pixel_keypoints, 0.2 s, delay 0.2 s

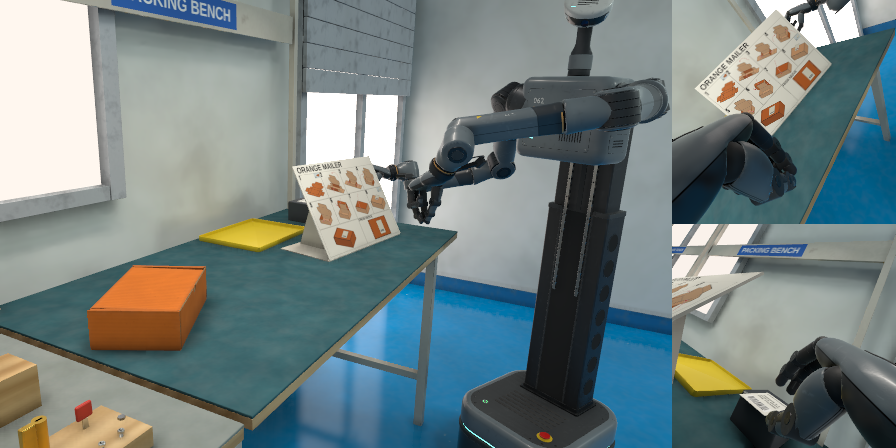R 85 -147 1971, -70 70 -12, -68 -71 -17, 31, tips 17 23 123, 26 71 125, 6 71 124, -13 40 67. L 231 -17 1332, -3 97 25, 56 23 -79, 0, tips 17 -40 123, 24 -52 125, 6 -50 124, -13 -41 61. Base. Camera 1299, 4 -97 -24

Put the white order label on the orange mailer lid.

R533415503515452504508441506t500501500r500500500 L591420500590490500585488500t501496499i500502499m500501500r500500500 B500500500
